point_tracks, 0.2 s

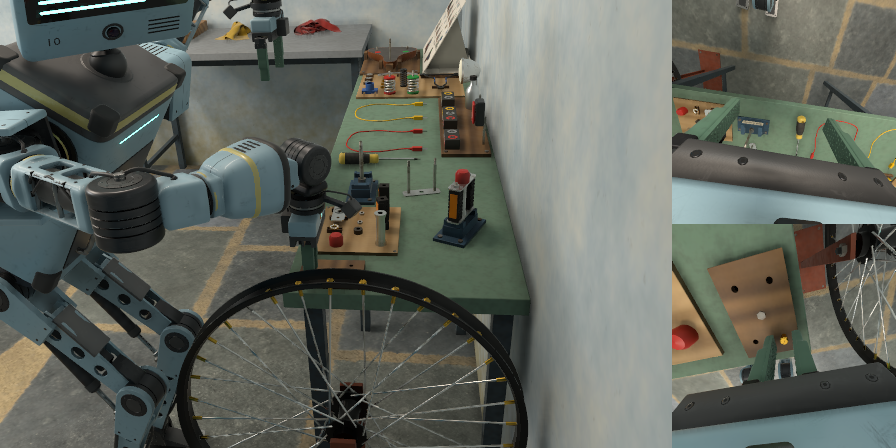R -47 78 1149, 4 88 47, -12 47 -87, 22. L -149 -364 1468, 5 88 47, 19 -47 86, 110. Base. Camera 1462, -5 -88 -47
0: (305.8, 207.3, 1.093)
1: (311.4, 259.7, 1.168)
2: (307.8, 271.8, 1.131)
10: (266.3, 14.4, 1.411)
11: (279.0, 60.7, 1.524)
12: (263.5, 75.0, 1.412)
base: (0.000, 0.000, 0.000)

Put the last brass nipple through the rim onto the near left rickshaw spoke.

0: (305.8, 206.9, 1.092)
1: (310.6, 262.0, 1.159)
2: (308.6, 268.7, 1.139)
